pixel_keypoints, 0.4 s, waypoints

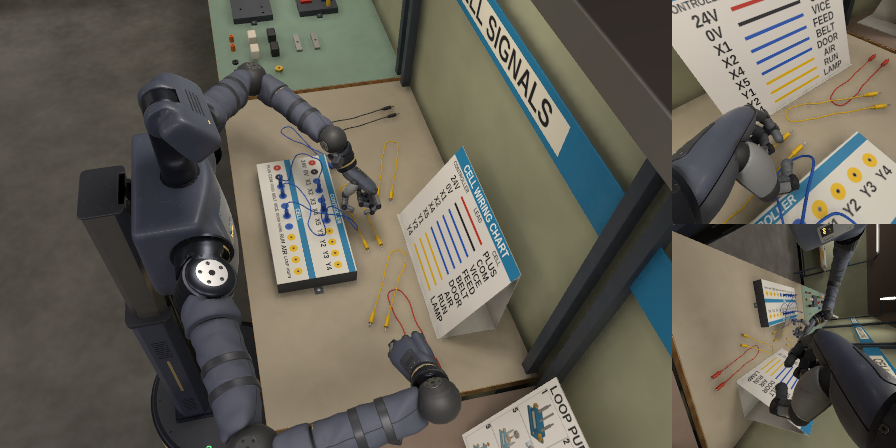R 163 273 1175, 39 19 90, -68 -60 42, 13, tips 17 27 106, 17 66 108, 6 44 74, -10 40 66, -21 39 60. L 62 -27 1637, -17 89 42, -99 -16 -5, 13, tips 18 -27 106, 18 -67 107, 6 -43 74, -10 -40 66, -21 -39 60. Base. Camera 1385, 1 -61 -79

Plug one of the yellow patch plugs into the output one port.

R562703500587711499573692501t500500500i500500500m499500500r500500500l500500500 L527448528514503530529507526t500501501i500499500m500500500l500500500 B500500500
